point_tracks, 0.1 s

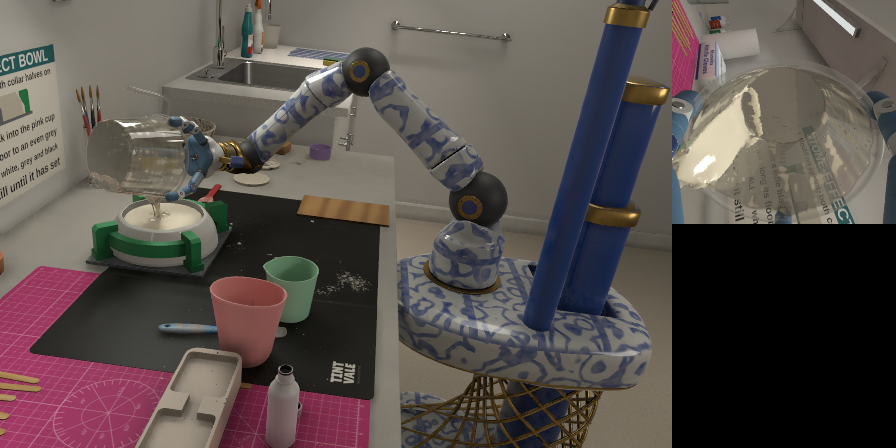R -330 -126 1060, -54 9 -84, -33 -94 11, 142, tips 0 -80 146, 67 38 147, -76 43 143. Base. Camera 549, 10 -91 -41
0: (205.1, 155.8, 1.160)
1: (171.2, 195.9, 1.051)
2: (145.5, 115.5, 1.069)
3: (0.000, -0.080, 0.146)
4: (0.067, 0.038, 0.147)
5: (-0.076, 0.043, 0.143)
base: (0.000, 0.000, 0.000)

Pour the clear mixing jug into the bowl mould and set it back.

0: (208.0, 162.8, 1.173)
1: (172.4, 192.5, 1.055)
2: (155.0, 118.5, 1.084)
3: (-0.004, -0.043, 0.151)
4: (0.027, 0.013, 0.150)
5: (-0.034, 0.020, 0.150)
